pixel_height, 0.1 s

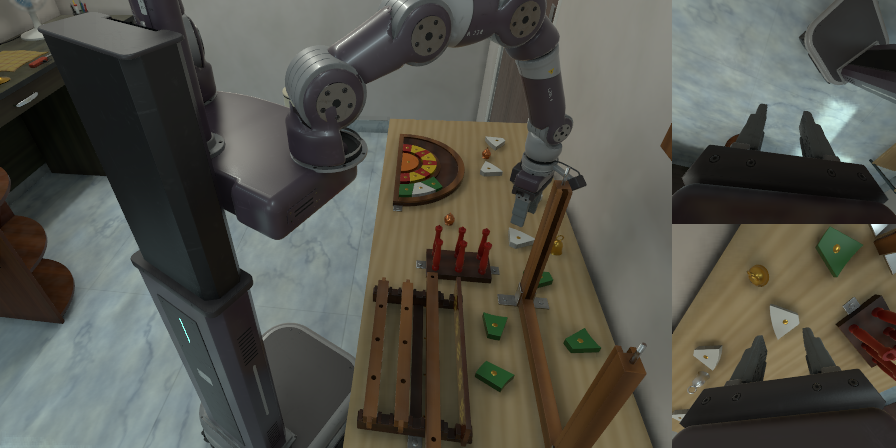R 403 660 793, 0 100 0, -68 0 -73, 52. L -431 593 1065, 0 100 0, 5 0 -100, 47. Base. Camera 745, -3 65 76, 100 4 0

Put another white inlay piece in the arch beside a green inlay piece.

R520220062500500500505 L186141152500500500500 B500500500
